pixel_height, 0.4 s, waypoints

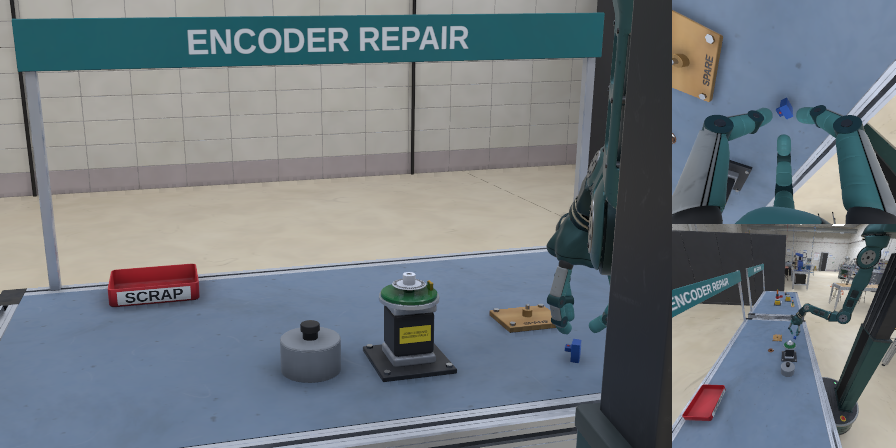R 342 413 1016, -2 100 3, 15 3 -99, 34, tips 0 -25 152, 22 13 152, -22 13 152. Base. Camera 476, 0 25 97, 100 1 0

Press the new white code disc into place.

R575323056497506498486t500507498i492495497m509495497 B500500500
